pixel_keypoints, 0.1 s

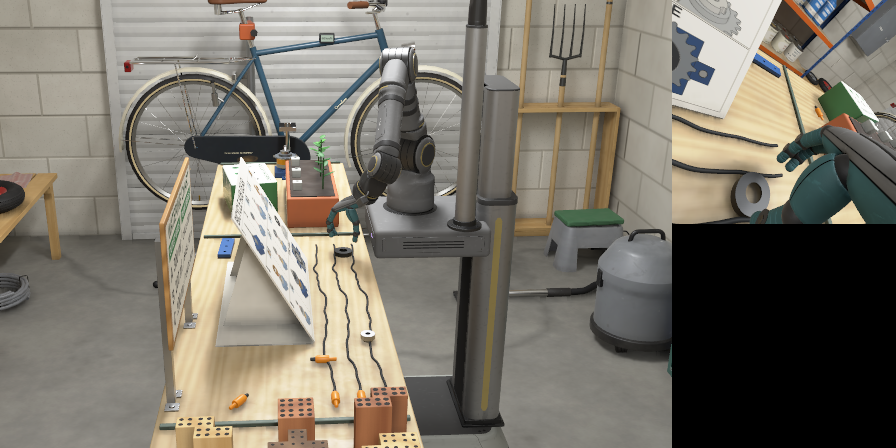R 19 27 2004, -1 94 34, -80 -21 56, 53, tips 13 7 104, 20 72 105, 5 72 105. Base. Camera 766, 0 -94 -34

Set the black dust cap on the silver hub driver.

R507451502520525500494514503t500499500i500501500m500500500 B500500500
